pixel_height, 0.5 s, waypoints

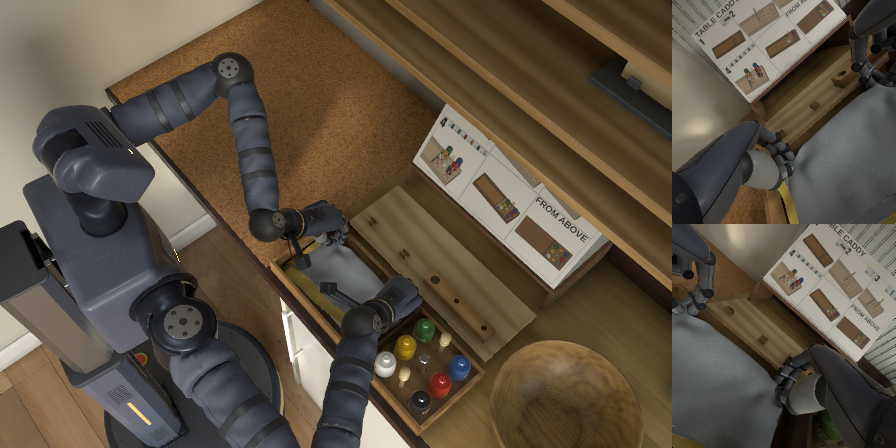R 126 1282 557, 13 97 18, 64 -22 74, 0, tips 16 41 123, 24 56 125, 6 56 125, -10 41 61, -22 40 56. L -1 1284 705, 20 98 9, -84 22 -50, 0, tips 17 -41 123, 24 -56 125, 6 -54 124, -10 -41 61, -22 -40 54. Base. Camera 1332, 0 87 50, 100 0 0

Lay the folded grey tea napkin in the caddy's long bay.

R394299054500500500518t499489501i499508500m500508501r500499504l501499503 L334238051500500500518t498511501i500492500m500492501r500500504l500501503 B500500500
